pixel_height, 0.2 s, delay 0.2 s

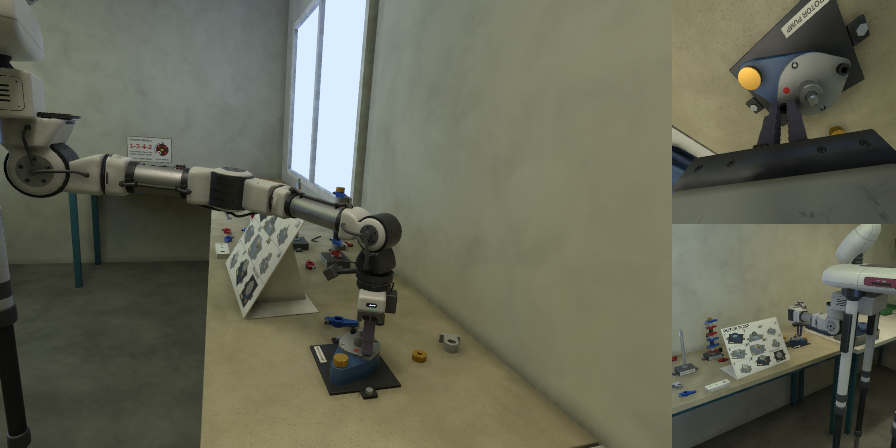R 89 390 695, 0 100 -1, 13 1 99, 11. Base. Camera 456, 2 22 98, 100 -7 0

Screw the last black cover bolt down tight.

R367344066500499500515 B500500500
